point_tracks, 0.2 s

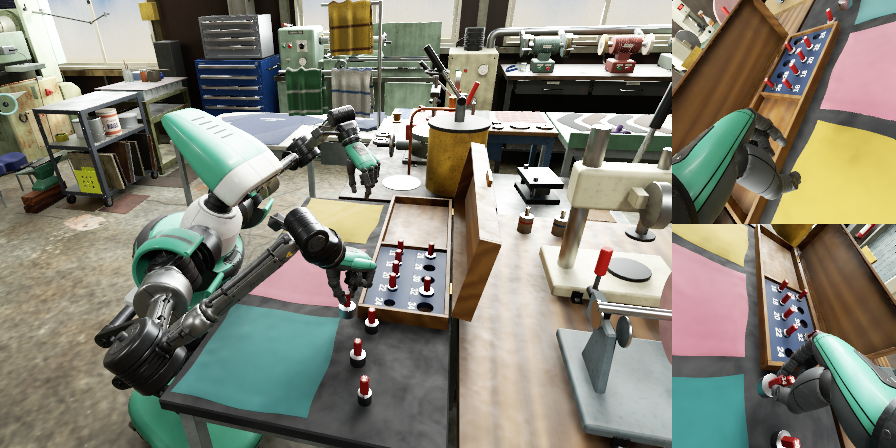R 22 139 831, 4 88 47, 69 -37 62, 2, tips 15 34 124, 16 57 125, 6 45 63, -10 41 57, -22 41 51. L 70 -92 1211, 3 88 47, -59 -36 72, 25, tips 15 -19 125, 15 -75 125, 7 -44 74, -10 -40 66, -21 -39 59. Base. Camera 606, -3 -88 -47
0: (344.7, 241.4, 0.774)
1: (342.6, 296.6, 0.824)
2: (350.2, 291.3, 0.838)
3: (0.015, 0.034, 0.124)
4: (0.016, 0.057, 0.125)
5: (0.006, 0.045, 0.063)
6: (-0.010, 0.041, 0.057)
7: (-0.022, 0.041, 0.051)
10: (359.5, 150.6, 1.155)
11: (354.5, 188.6, 1.227)
12: (364.5, 193.4, 1.195)
13: (0.015, -0.019, 0.125)
14: (0.015, -0.075, 0.125)
15: (0.007, -0.044, 0.074)
16: (-0.010, -0.040, 0.066)
17: (-0.021, -0.039, 0.059)
base: (0.000, 0.000, 0.000)

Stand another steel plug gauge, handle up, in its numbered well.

0: (347.6, 229.1, 0.765)
1: (344.9, 285.5, 0.815)
2: (352.1, 281.1, 0.827)
3: (0.018, 0.052, 0.118)
4: (0.019, 0.041, 0.119)
6: (-0.010, 0.043, 0.056)
7: (-0.021, 0.041, 0.051)
10: (359.4, 150.5, 1.155)
11: (354.4, 188.5, 1.228)
12: (364.4, 193.4, 1.195)
14: (0.015, -0.074, 0.125)
16: (-0.010, -0.040, 0.065)
